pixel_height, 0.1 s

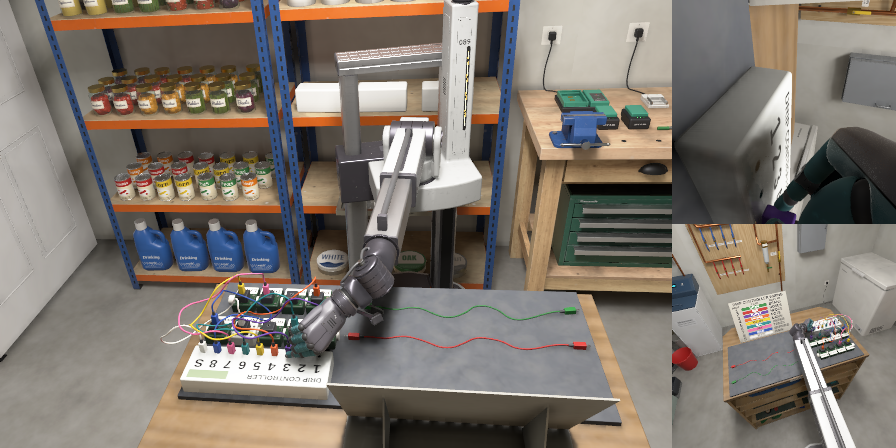R -153 857 859, -79 58 22, -27 0 -96, 0, tips 15 42 120, 16 63 122, 7 32 70, -8 29 64, -18 31 56. Base. Camera 925, -4 54 84, 100 7 0

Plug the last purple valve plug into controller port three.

R292349062500500499500t508529483i508463484m500500500r500500499l501500501 B500500500
